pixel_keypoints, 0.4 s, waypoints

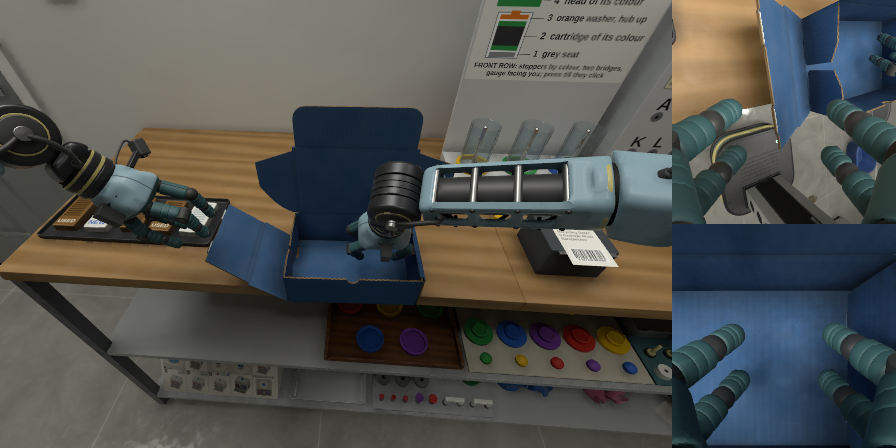R 79 43 606, 1 35 94, 100 2 -2, 50, tips 18 -33 131, 19 33 131, -19 32 131, -19 -33 131. L -233 5 510, 56 46 69, 83 -26 -49, 54, tips 19 35 131, 19 -35 131, -19 -35 131, -19 35 131. Base. Camera 1350, 0 -72 -70

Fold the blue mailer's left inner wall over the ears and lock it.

R546523555522550545555551545t500500500i500500500m500500500r500500500 L293495679373528646349544646t500500500i500500500m500500500r500500500 B500500501
